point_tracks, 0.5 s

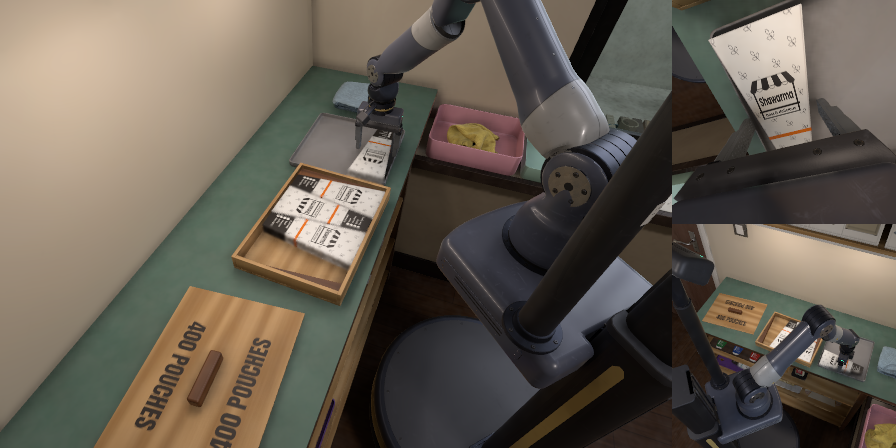R 112 -210 1108, -1 68 74, -95 -25 21, 92. Base. Camera 1493, 2 -67 -74
0: (379.8, 107.8, 1.020)
1: (395.5, 150.7, 1.097)
2: (356.2, 142.3, 1.120)
base: (0.000, 0.000, 0.000)

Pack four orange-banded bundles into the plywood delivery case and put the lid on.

0: (380.0, 107.8, 1.020)
1: (391.2, 149.8, 1.099)
2: (360.7, 143.2, 1.117)
